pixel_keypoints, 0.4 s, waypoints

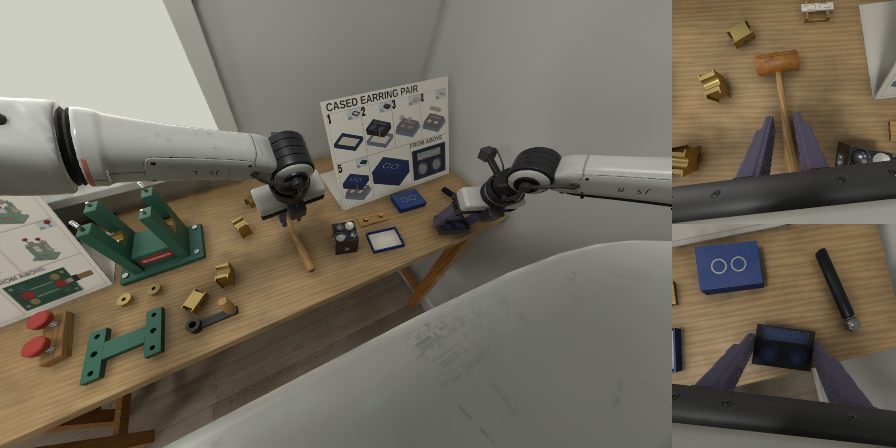R 328 -8 626, -2 32 95, 100 -5 4, 82. L -114 -14 561, -18 30 94, 89 -36 29, 27. Base. Head -24 52. Camera 518, 0 -62 -78

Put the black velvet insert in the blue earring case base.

R641463429595492442629490442 L453462501463485501445495501 B500500500 E500500
